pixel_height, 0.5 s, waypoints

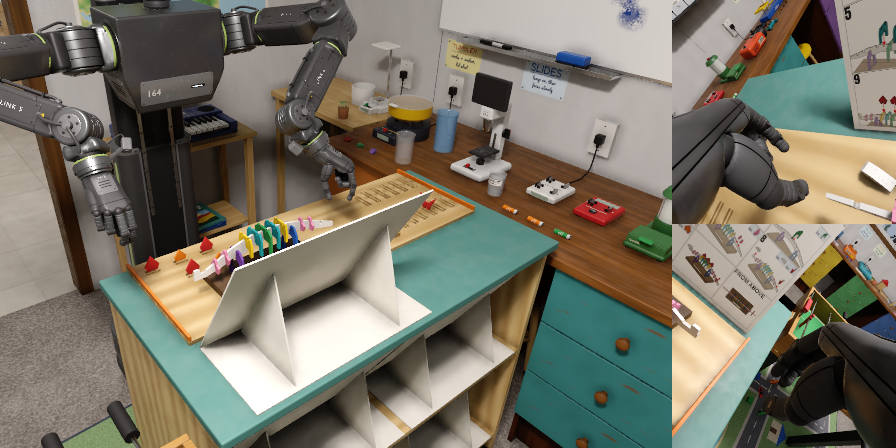R -368 543 849, 0 100 0, 64 0 -76, 19, tips 13 24 105, 20 55 105, 5 55 105, -9 34 55, -19 34 49. L 30 582 1105, 4 99 -10, -100 5 5, 20, tips 12 -17 104, 12 -62 105, 5 -36 62, -9 -34 55, -18 -32 50. Base. Camera 721, 2 51 86, 100 -4 0

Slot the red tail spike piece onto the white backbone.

R122234177500500500501t500500500i500500500r500500500l500500500 L402186099493440502501t500500500i500499500m500500500r500500500l501500499 B500500500
